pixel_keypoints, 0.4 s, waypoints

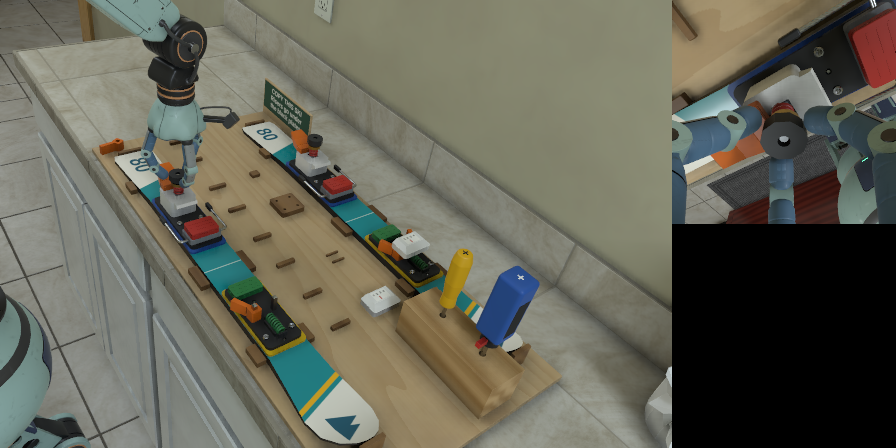R -281 -90 1087, -14 77 62, -41 53 -74, 33, tips 0 -26 146, 21 12 146, -22 10 147. Base. Camera 750, 13 -77 -62

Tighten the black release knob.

R341334500342409502343437498t500499500i502501500m499502500 B500500500
